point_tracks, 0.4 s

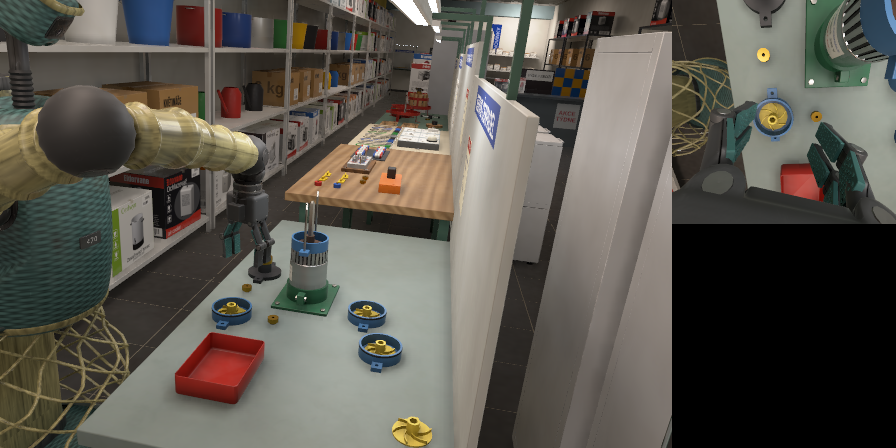R -205 69 1219, -7 94 32, 86 22 -45, 78. Base. Camera 1359, 7 -95 -32
0: (246.4, 203.3, 1.181)
1: (229.3, 248.2, 1.241)
2: (262.8, 258.5, 1.197)
base: (0.000, 0.000, 0.000)

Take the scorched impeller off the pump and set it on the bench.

0: (274.1, 155.3, 1.187)
1: (268.8, 203.6, 1.246)
2: (276.5, 210.0, 1.203)
